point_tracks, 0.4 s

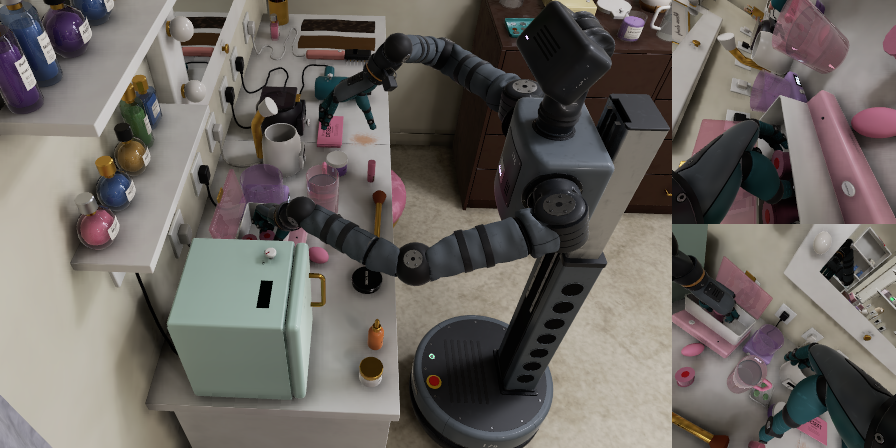R 30 -240 1304, 0 69 73, -100 -3 3, 96, tips 15 -12 123, 21 106 124, 4 106 125, -13 107 122, -28 104 102. L -163 39 1289, -42 69 58, 23 71 -67, 45, tips 15 -17 125, 24 -77 126, 7 -76 125, -10 -41 64, -22 -40 56. Camera 1052, 0 -69 -73
0: (348.2, 80.0, 1.217)
1: (371.4, 124.3, 1.303)
2: (323.4, 123.0, 1.306)
3: (0.015, -0.012, 0.123)
4: (0.021, 0.106, 0.124)
5: (0.004, 0.106, 0.125)
6: (-0.013, 0.107, 0.122)
7: (-0.028, 0.104, 0.102)
10: (285.3, 203.3, 1.218)
11: (269.0, 249.2, 1.267)
12: (265.0, 229.6, 1.310)
13: (0.015, -0.017, 0.125)
14: (0.024, -0.077, 0.126)
15: (0.007, -0.076, 0.125)
16: (-0.010, -0.041, 0.064)
17: (-0.022, -0.040, 0.056)

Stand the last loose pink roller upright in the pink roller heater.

0: (348.2, 80.1, 1.217)
1: (371.3, 124.3, 1.303)
2: (323.4, 123.0, 1.306)
10: (285.1, 200.2, 1.211)
11: (268.6, 246.5, 1.260)
12: (264.6, 226.8, 1.303)
13: (0.015, -0.016, 0.125)
16: (-0.010, -0.040, 0.066)
17: (-0.021, -0.040, 0.059)
